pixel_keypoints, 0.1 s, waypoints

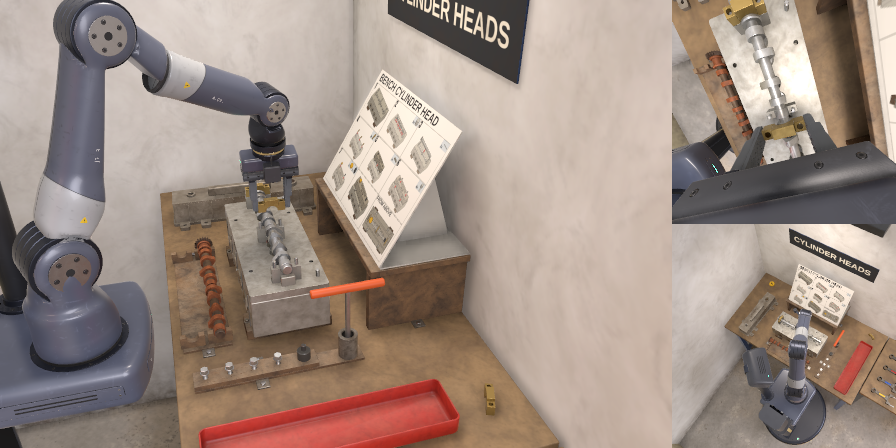R -135 -45 1296, -2 80 61, 97 -14 21, 56. Base. Camera 793, -1 -87 -49

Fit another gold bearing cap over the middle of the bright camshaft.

R431401513418477513448471512 B500499500
